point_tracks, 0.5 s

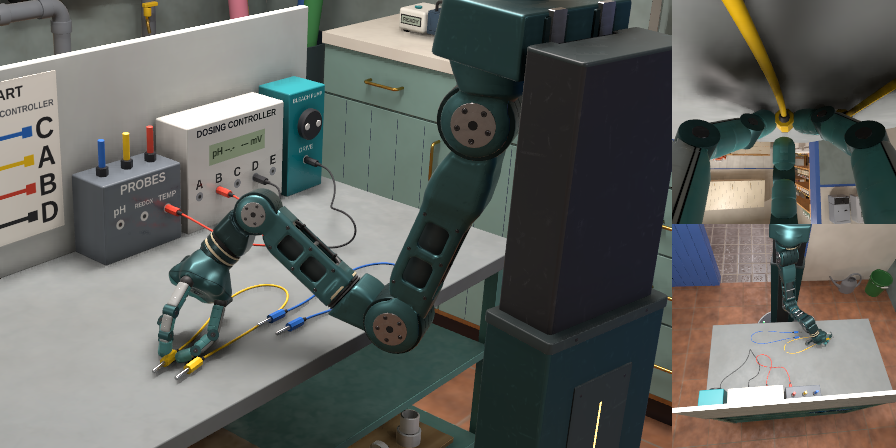R -244 185 1668, -35 87 -35, 65 -4 -76, 15, tips 0 -16 152, 14 8 153, -14 8 153. Base. Camera 849, 4 -92 -39
0: (202.6, 275.9, 1.710)
1: (164.7, 346.8, 1.681)
2: (177.5, 347.8, 1.654)
3: (0.000, -0.016, 0.152)
4: (0.014, 0.008, 0.153)
5: (-0.014, 0.008, 0.153)
base: (0.000, 0.000, 0.000)

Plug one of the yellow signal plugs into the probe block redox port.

0: (204.1, 240.3, 1.696)
1: (166.0, 310.3, 1.665)
2: (172.6, 310.7, 1.649)
3: (0.000, -0.012, 0.150)
4: (0.008, 0.004, 0.149)
5: (-0.009, 0.005, 0.149)
